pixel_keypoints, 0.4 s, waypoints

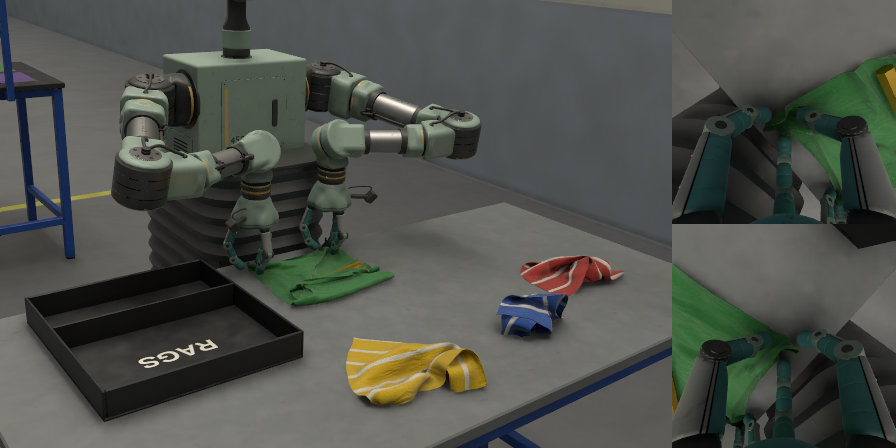R -170 80 1626, -7 92 38, -59 -35 73, 34, tips 0 -25 147, 22 12 147, -22 12 146. L -21 44 1744, -7 92 38, 59 35 -73, 34, tips 0 25 147, 22 -12 147, -22 -12 146. Base. Camera 655, 4 -94 -34

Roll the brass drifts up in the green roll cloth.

R419479502423566503410553500t500500500i500500500m500500500 L493456501496537502484525499t500501500i500500500m500500500 B500500500
